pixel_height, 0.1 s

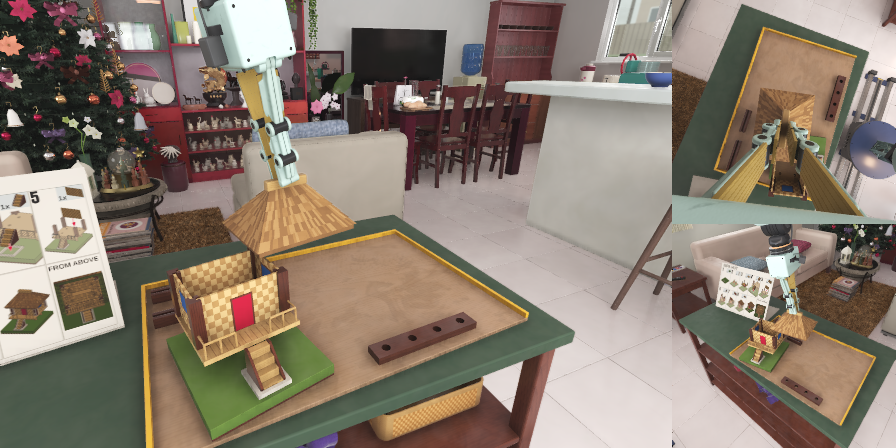R -88 154 600, 17 97 14, 59 1 -81, 13. Base. Camera 435, 0 39 92, 100 1 0

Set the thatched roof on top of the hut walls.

R253176281498500501487 B500500500
